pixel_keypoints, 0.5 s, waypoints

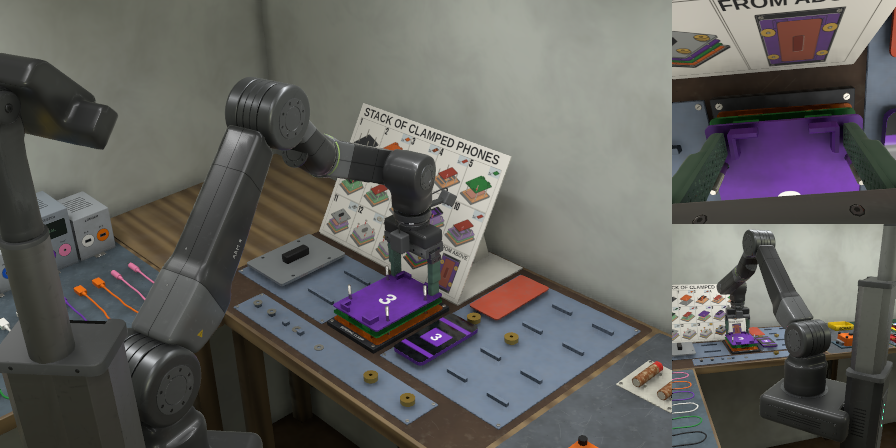R 150 104 1862, 7 88 48, 64 33 -69, 91. Camera 1038, -7 -88 -47

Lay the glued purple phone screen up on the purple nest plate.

R575476486559545485596574488
